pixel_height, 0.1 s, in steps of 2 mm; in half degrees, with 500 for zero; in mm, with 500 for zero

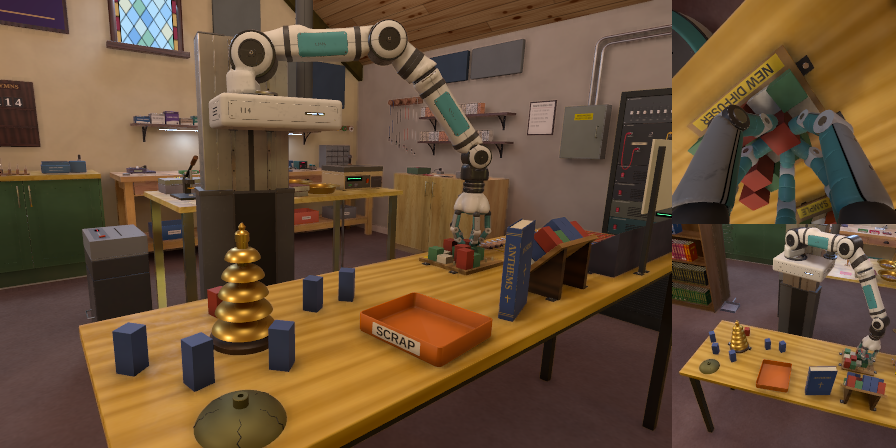R 405 277 1187, 0 100 1, 59 1 -81, 24, tips 0 -25 145, 20 -6 144, 6 16 144, -6 16 144, -21 -6 145. Camera 1055, 0 19 98, 100 -2 0

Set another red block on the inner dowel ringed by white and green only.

R467244383499500500485t500521489i475508484m488477483r511478484l526508484
